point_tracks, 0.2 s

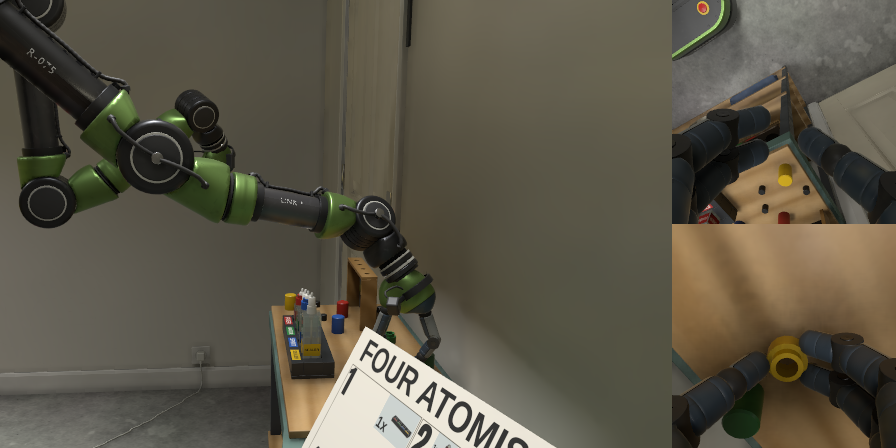R 111 225 1029, -3 99 16, -96 -7 28, 17, tips 0 -18 145, 12 18 146, -12 16 146. L -267 -27 1421, -2 99 17, 44 -14 89, 17, tips 0 18 145, 12 -17 147, -12 -16 146. Base. Camera 1251, 3 -99 -16
0: (406.1, 289.3, 1.009)
1: (414.2, 361.8, 1.024)
2: (391.7, 358.8, 1.034)
3: (0.000, -0.018, 0.145)
4: (0.012, 0.018, 0.146)
5: (-0.012, 0.016, 0.146)
10: (216.6, 157.7, 1.400)
11: (221.9, 209.9, 1.437)
12: (212.0, 211.9, 1.404)
13: (0.000, 0.018, 0.145)
14: (0.012, -0.017, 0.147)
15: (-0.012, -0.016, 0.146)
base: (0.000, 0.000, 0.000)

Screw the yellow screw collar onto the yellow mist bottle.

0: (406.2, 282.1, 1.007)
1: (409.8, 354.2, 1.024)
2: (396.1, 352.4, 1.030)
3: (0.000, -0.013, 0.144)
4: (0.012, 0.014, 0.145)
5: (-0.012, 0.013, 0.145)
10: (216.7, 152.4, 1.399)
11: (222.0, 204.8, 1.435)
12: (212.0, 206.7, 1.403)
13: (0.000, 0.017, 0.145)
